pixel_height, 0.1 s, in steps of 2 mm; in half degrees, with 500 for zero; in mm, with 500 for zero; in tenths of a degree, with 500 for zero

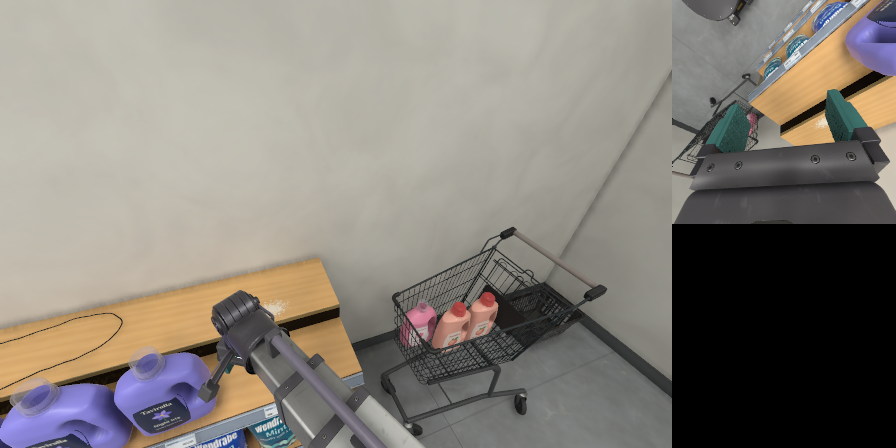R -182 612 328, 0 100 0, -98 0 21, 94. Base. Camera 1801, 0 57 82, 100 0 0

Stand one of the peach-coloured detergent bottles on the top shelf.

R252367595500500500500 B519512472
